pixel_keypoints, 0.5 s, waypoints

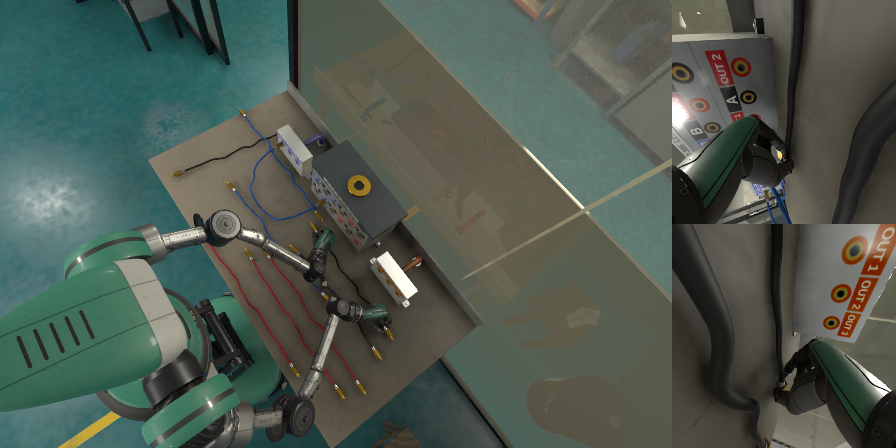R 169 363 1322, 46 80 37, 76 -58 30, 6, tips 15 32 124, 16 61 125, 6 44 68, -10 41 60, -22 40 54. L -71 33 1425, -47 -45 76, -85 46 -26, 0, tips 15 -38 123, 16 -59 125, 7 -45 63, -10 -42 56, -22 -42 51. Base. Camera 1354, 9 -36 -93

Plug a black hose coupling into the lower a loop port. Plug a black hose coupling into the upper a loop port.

R532616500545656502548652499t501509497i501491498m500500505r500500504l500499503 L495535501478513501483510501t501489496i502512496m500500500r500500500l500500500 B500500500
